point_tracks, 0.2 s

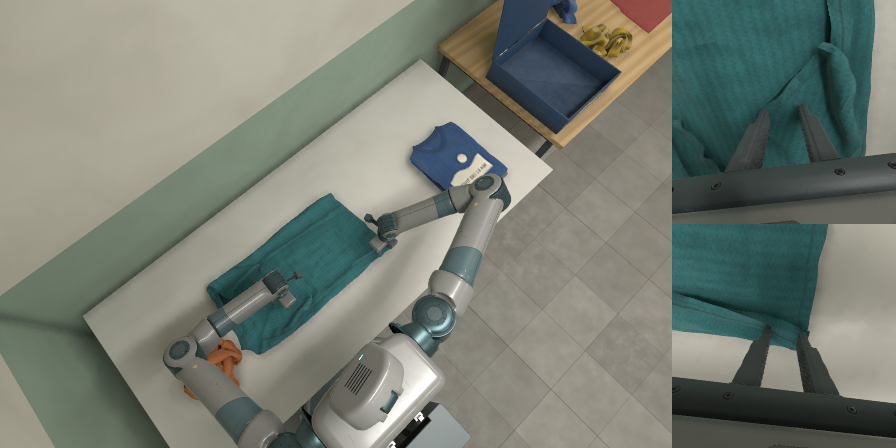R 183 96 1664, 1 35 93, 74 -63 23, 37. L -195 284 1602, 1 35 94, 67 69 -26, 41. Base. Camera 2425, -1 -35 -94
0: (384.2, 237.6, 1.552)
1: (376.2, 252.1, 1.658)
2: (386.4, 242.8, 1.671)
10: (279.5, 291.4, 1.490)
11: (288.9, 303.6, 1.594)
12: (278.6, 291.7, 1.610)
base: (0.000, 0.000, 0.000)

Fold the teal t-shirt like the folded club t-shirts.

0: (384.3, 237.6, 1.552)
1: (376.2, 252.0, 1.657)
2: (386.4, 242.7, 1.670)
10: (279.5, 291.4, 1.489)
11: (288.9, 303.6, 1.594)
12: (278.6, 291.7, 1.610)
